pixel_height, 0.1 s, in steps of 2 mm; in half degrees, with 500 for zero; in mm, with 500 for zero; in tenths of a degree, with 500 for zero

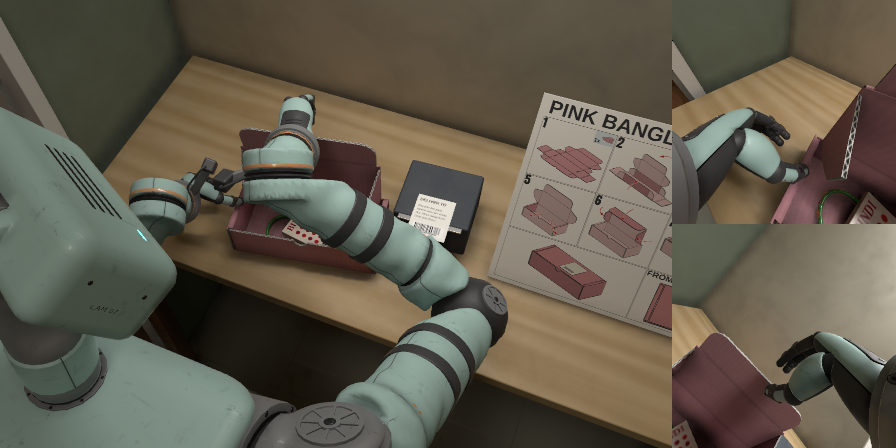R -81 715 625, 6 90 42, 12 -43 90, 27, tips 12 19 104, 17 59 105, 3 60 105. L -220 902 661, 64 72 26, 62 -29 -73, 41, tips 16 -12 105, 18 -66 105, 4 -66 105. Base. Camera 1743, -4 83 55, 100 5 0

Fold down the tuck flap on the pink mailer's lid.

R304131508505508500501t500500500i500500500m500500500 L227196417501500502485t484491497i500500500 B500500500
